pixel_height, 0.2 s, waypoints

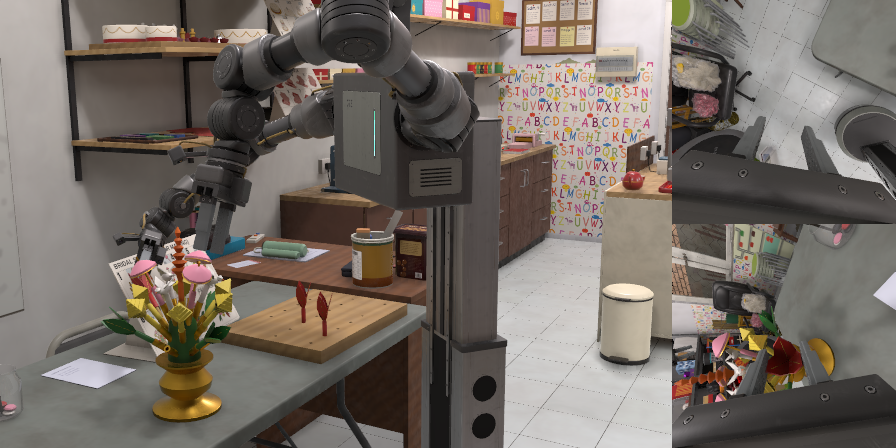R -499 497 1914, -5 47 -88, -36 81 46, 42. L -208 271 1248, -21 94 -25, 28 31 91, 51. Base. Camera 769, 0 19 98, 100 2 0

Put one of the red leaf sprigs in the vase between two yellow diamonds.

R142283259499500500490 L209243498
